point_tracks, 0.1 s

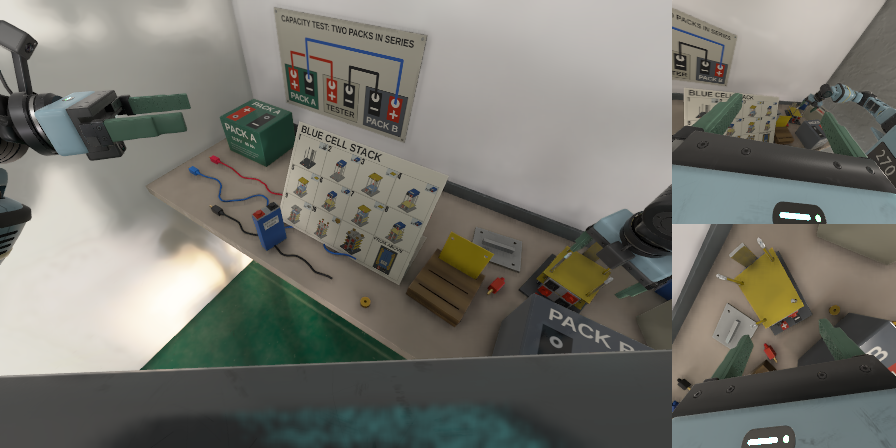R 504 84 533, 22 50 84, 34 77 -55, 93. L -208 -148 366, 93 -22 28, 36 53 -77, 110. Base. Camera 634, 0 -66 -75
0: (643.8, 238.8, 0.433)
1: (575.8, 243.4, 0.564)
2: (626.7, 294.1, 0.502)
10: (65.5, 121.2, 0.332)
11: (171.8, 123.0, 0.316)
12: (179.4, 100.3, 0.416)
base: (0.000, 0.000, 0.000)

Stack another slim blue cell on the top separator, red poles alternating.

0: (661.3, 234.4, 0.410)
1: (592.2, 237.6, 0.541)
2: (636.5, 293.7, 0.481)
10: (65.4, 121.1, 0.332)
11: (171.8, 123.0, 0.316)
12: (179.3, 100.2, 0.416)
